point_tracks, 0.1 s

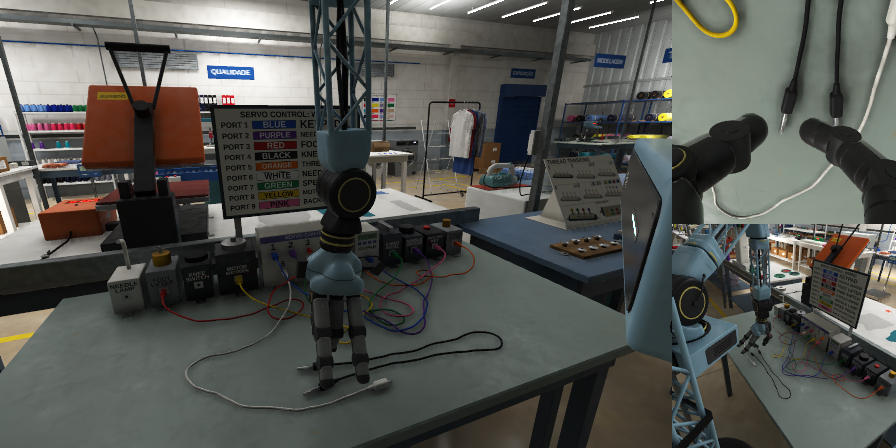R -26 208 608, -15 96 26, 31 29 -91, 24, tips 0 -25 176, 30 122 159, 0 22 178, -30 125 157. Camera 451, -1 -95 -30
0: (330.5, 275.6, 0.577)
1: (318.3, 327.3, 0.628)
2: (324.6, 341.4, 0.588)
3: (0.000, -0.025, 0.176)
4: (0.030, 0.122, 0.159)
5: (0.000, 0.022, 0.178)
6: (-0.030, 0.125, 0.157)

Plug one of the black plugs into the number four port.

0: (331.6, 283.7, 0.577)
1: (319.3, 334.7, 0.628)
2: (325.5, 349.3, 0.588)
4: (0.030, 0.125, 0.156)
